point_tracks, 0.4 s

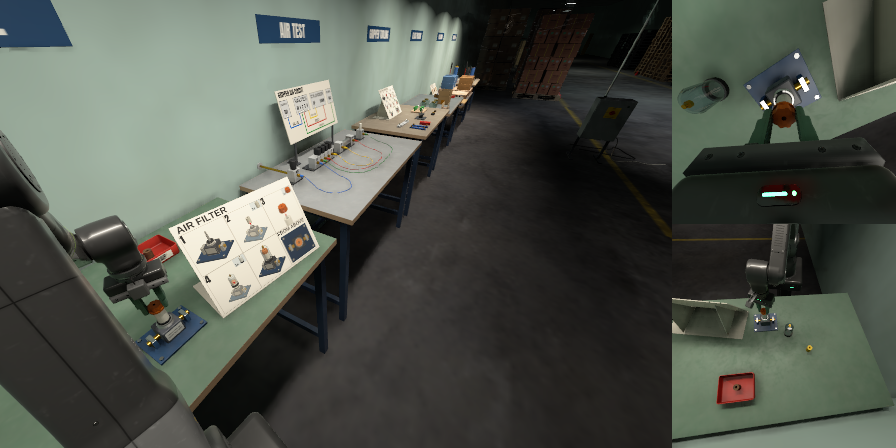R -463 208 655, 0 81 59, 82 -34 46, 32. Base. Camera 677, 0 -81 -58
0: (131.7, 271.8, 0.585)
1: (141.8, 309.6, 0.643)
2: (165.2, 299.7, 0.667)
base: (0.000, 0.000, 0.000)

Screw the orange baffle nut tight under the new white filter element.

0: (131.6, 272.0, 0.585)
1: (149.1, 306.4, 0.652)
2: (158.1, 303.1, 0.660)
